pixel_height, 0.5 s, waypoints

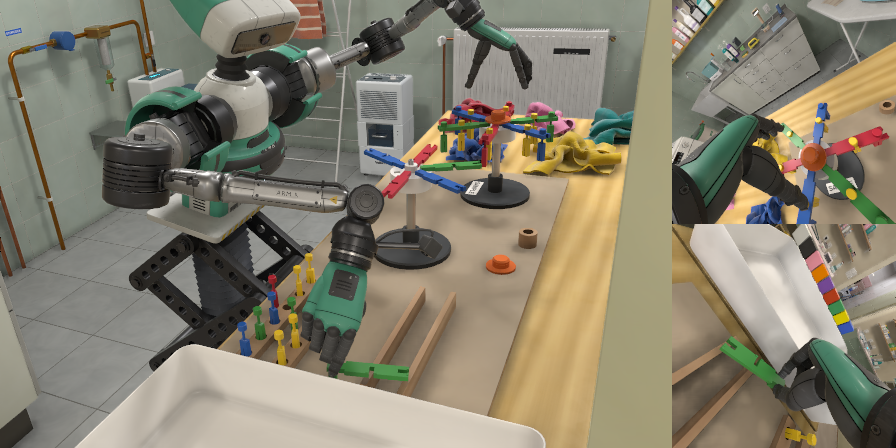R -39 571 726, -25 97 4, -18 -1 -98, 1, tips 15 35 124, 16 58 126, 7 44 66, -10 41 58, -22 40 53. L 324 374 1401, 0 100 -1, -97 0 25, 96, tips 15 12 123, 21 -106 124, 4 -106 125, -13 -107 122, -28 -104 102. Base. Camera 640, -3 44 90, 100 7 0

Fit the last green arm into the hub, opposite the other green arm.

R328324111500467499499t502511497i502488496m500501497r500501498l500501499 L496082266 B500500500
